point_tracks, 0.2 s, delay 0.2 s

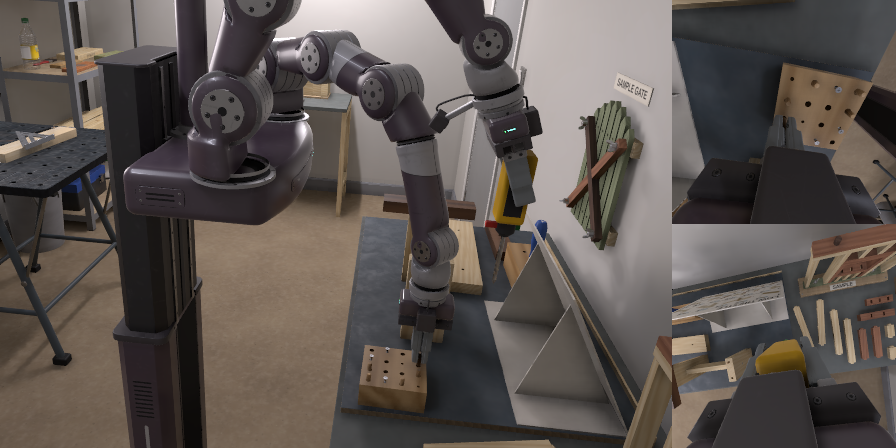R 273 -51 848, 33 87 36, -10 41 -91, 46. L 157 242 1069, -5 91 40, -99 -10 10, 6. Base. Camera 1572, 6 -91 -41
0: (500.9, 112.1, 0.805)
1: (514.9, 180.9, 0.878)
2: (523.6, 196.7, 0.818)
10: (426.4, 297.3, 1.021)
11: (411.9, 351.8, 1.071)
12: (425.9, 353.5, 1.068)
base: (0.000, 0.000, 0.000)

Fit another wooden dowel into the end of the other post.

0: (500.5, 111.3, 0.805)
1: (515.2, 181.2, 0.874)
2: (522.6, 194.6, 0.823)
10: (429.5, 246.7, 1.025)
11: (416.4, 303.5, 1.074)
12: (427.2, 304.8, 1.072)
